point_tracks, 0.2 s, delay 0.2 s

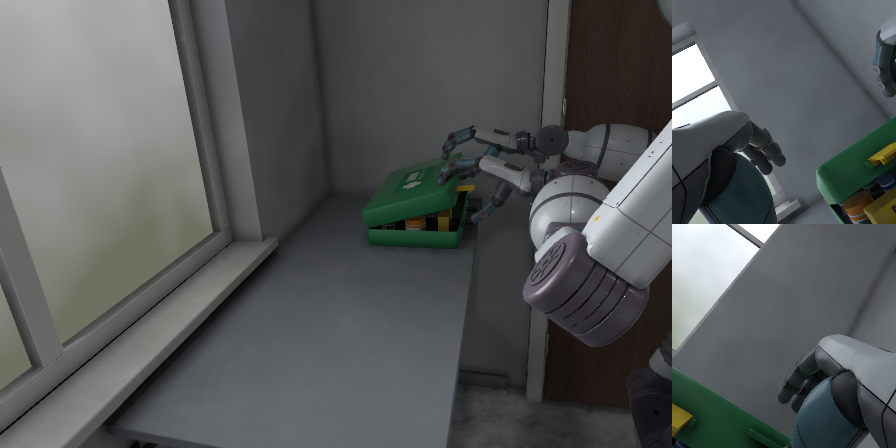R 339 -171 1403, -66 57 49, -68 -73 -7, 54, tips 22 18 153, 30 93 154, 6 93 154. L 299 -64 1181, -60 52 60, 63 77 -4, 96, tips 22 1 153, 29 -116 155, 6 -116 155. Base. Camera 560, -9 -93 -36
0: (489.8, 134.5, 1.344)
1: (463.9, 172.1, 1.405)
2: (446.4, 152.7, 1.400)
3: (0.022, 0.018, 0.153)
4: (0.030, 0.093, 0.154)
5: (0.006, 0.093, 0.154)
10: (501.5, 166.4, 1.109)
11: (476.5, 215.1, 1.179)
12: (445.1, 177.4, 1.183)
13: (0.022, 0.001, 0.153)
14: (0.029, -0.116, 0.155)
15: (0.006, -0.116, 0.155)
base: (0.000, 0.000, 0.000)

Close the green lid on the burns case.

0: (493.4, 147.9, 1.355)
1: (466.7, 183.7, 1.416)
2: (451.2, 166.6, 1.411)
3: (0.021, 0.027, 0.154)
4: (0.030, 0.094, 0.154)
10: (501.5, 166.5, 1.109)
11: (476.5, 215.2, 1.179)
12: (445.1, 177.4, 1.183)
13: (0.022, 0.000, 0.153)
